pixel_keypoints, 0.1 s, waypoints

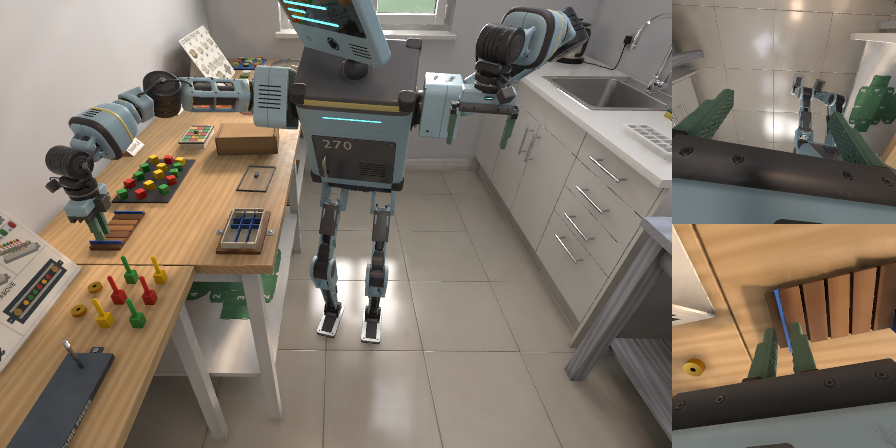R -616 24 1000, -2 79 61, -1 -61 79, 16. L 327 -195 887, -1 80 60, -98 -12 15, 110. Base. Camera 675, 1 -80 -60

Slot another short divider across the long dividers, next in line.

R253467516267527518272516511 L651297500 B500500500
